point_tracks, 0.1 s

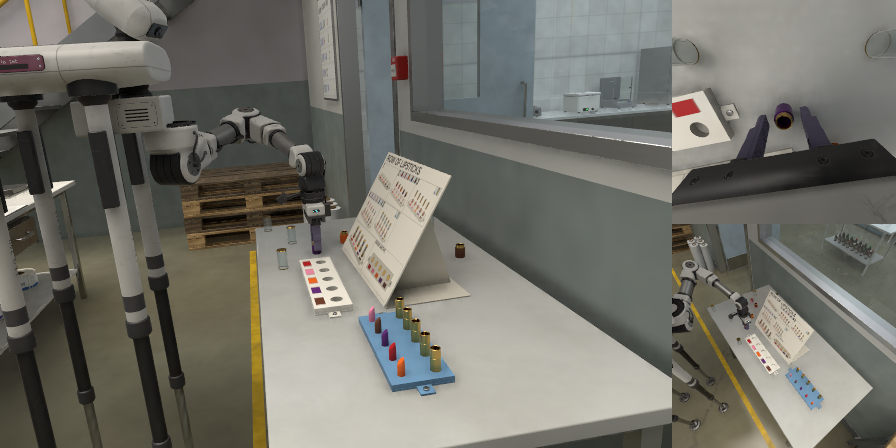R -55 54 1467, 7 96 26, -17 -25 95, 44. Base. Camera 459, -7 -96 -26
0: (312.1, 200.5, 1.435)
1: (317.0, 245.7, 1.436)
2: (314.0, 239.1, 1.498)
base: (0.000, 0.000, 0.000)

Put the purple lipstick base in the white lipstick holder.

0: (312.2, 201.2, 1.436)
1: (317.1, 246.4, 1.437)
2: (314.0, 239.8, 1.498)
